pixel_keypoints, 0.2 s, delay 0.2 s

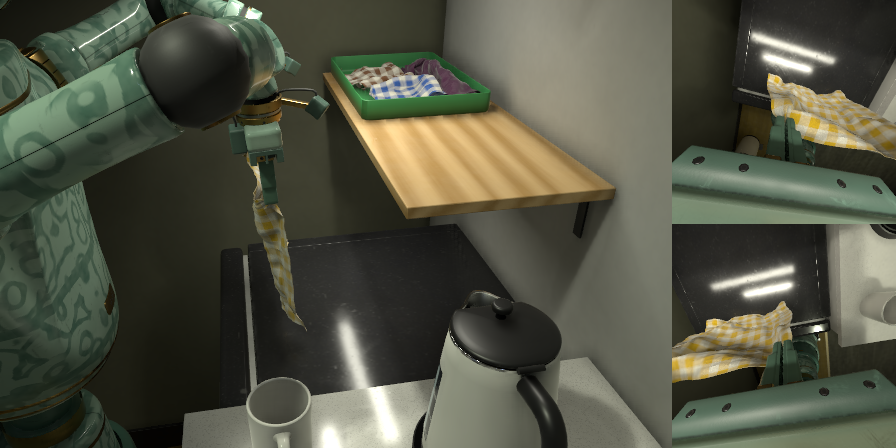R -100 -45 854, 7 86 50, 21 48 -85, 2. L -143 -138 1019, 8 87 49, 21 47 -86, 2. Base. Camera 679, -1 -87 -48

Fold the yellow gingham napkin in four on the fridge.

R423342500433451498434458502 L410287500421387502420383498 B500500500
